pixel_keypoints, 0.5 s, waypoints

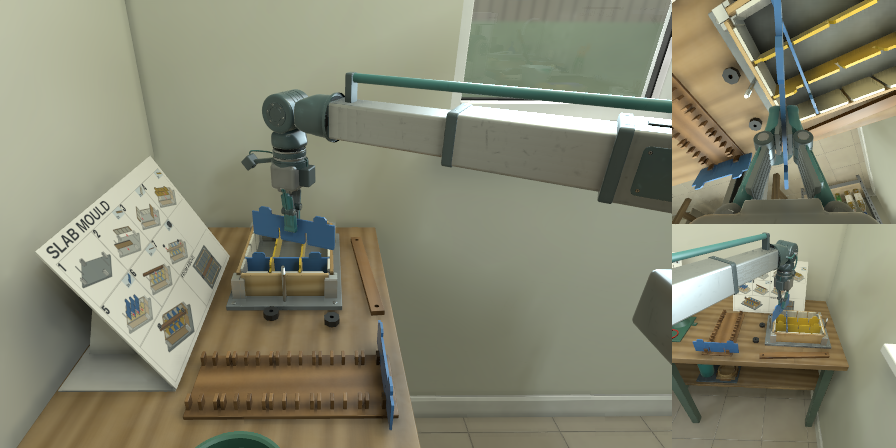R -89 -1 888, -1 90 44, 37 -41 83, 3. Base. Camera 567, 1 -89 -45

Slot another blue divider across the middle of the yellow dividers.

R450418607451495605452491598 B500500500
